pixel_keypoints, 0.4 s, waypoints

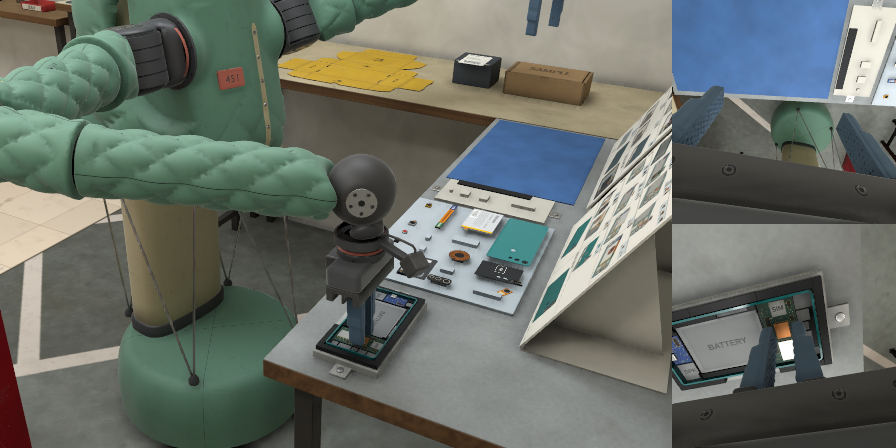R 35 144 948, 2 90 44, -46 40 -79, 17. L 423 -406 1419, -3 88 47, -60 36 -72, 110. Camera 600, 3 -89 -46

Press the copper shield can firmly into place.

R530550502528657497522669511 L715124500692209500717195500
